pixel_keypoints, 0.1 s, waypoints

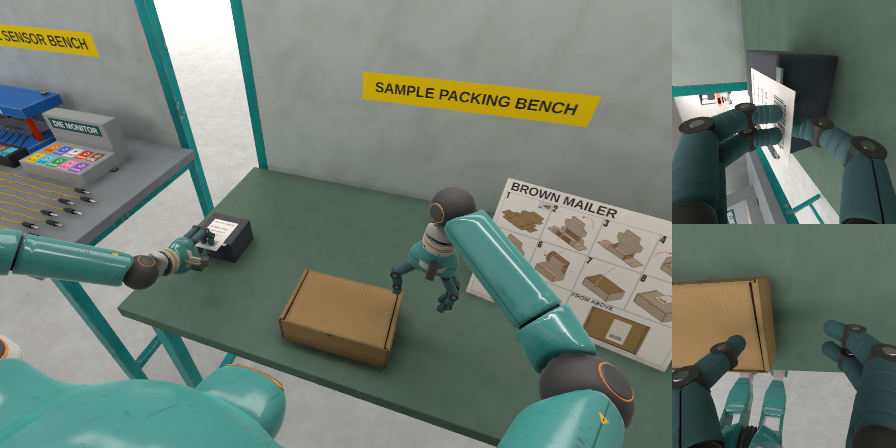R 173 147 755, -7 74 67, 95 26 -19, 76, tips 0 -47 146, 12 46 147, -12 46 147. L -341 55 987, 30 -20 93, -14 96 25, 3, tips 0 11 130, 12 -9 131, -12 -9 130. Base. Camera 752, -1 -76 -65

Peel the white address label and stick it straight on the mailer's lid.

R597545500558593500606615500t500500500i500500500m500500500 L343548500373533499374526501t500493495i500507496m500507497 B500500500
